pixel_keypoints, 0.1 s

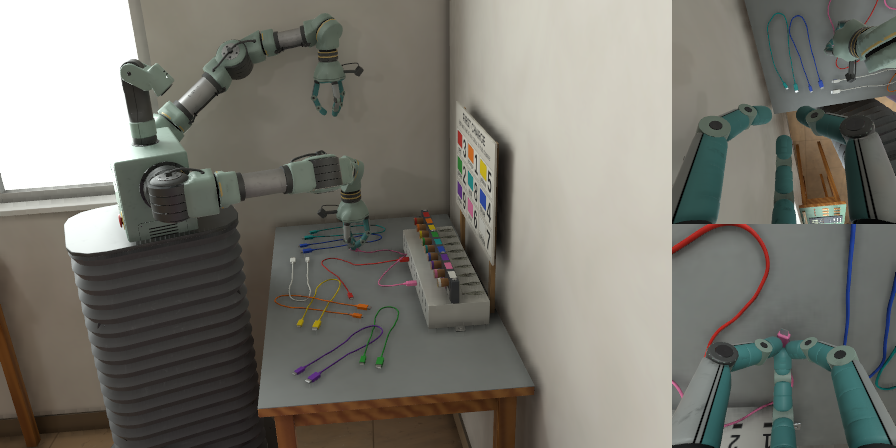R 58 63 2059, 9 90 42, 46 -41 79, 0, tips 0 -11 144, 5 7 143, -4 0 140. L -13 -345 2076, 7 92 39, 37 34 -86, 30, tips 0 23 147, 20 -11 147, -20 -11 147. Camera 902, -7 -92 -39

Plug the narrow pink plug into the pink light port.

R510475511511531511515526511t500510494i489490491m508497495 L492270500498332498491326502t500500500i501500500m500500500
